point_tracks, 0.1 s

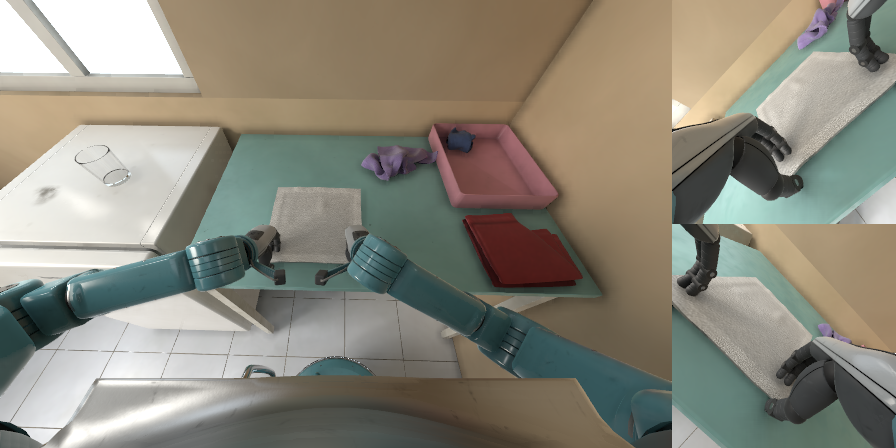R 41 80 550, 0 56 83, -3 -83 56, 32, tips 15 23 124, 21 71 125, 4 70 125. L -155 80 550, 1 56 83, -4 82 -56, 33, tips 15 -23 124, 21 -70 126, 4 -70 125. Base. Head 0 55. Camera 1333, 0 -57 -82
0: (355.7, 229.5, 0.450)
1: (352.7, 265.5, 0.535)
2: (351.1, 246.1, 0.564)
3: (0.015, 0.023, 0.124)
4: (0.021, 0.071, 0.125)
5: (0.004, 0.070, 0.125)
10: (257.7, 229.2, 0.451)
11: (269.6, 265.7, 0.535)
12: (274.0, 246.2, 0.565)
13: (0.015, -0.023, 0.124)
14: (0.021, -0.070, 0.126)
15: (0.004, -0.070, 0.125)
base: (0.000, 0.000, 0.000)
head: (0.000, 0.959)

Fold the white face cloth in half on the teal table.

0: (355.8, 229.4, 0.451)
1: (352.7, 265.6, 0.535)
2: (351.2, 246.0, 0.565)
5: (0.004, 0.071, 0.125)
10: (257.7, 229.2, 0.451)
11: (269.7, 265.7, 0.535)
12: (273.9, 246.1, 0.565)
13: (0.015, -0.022, 0.124)
14: (0.021, -0.071, 0.126)
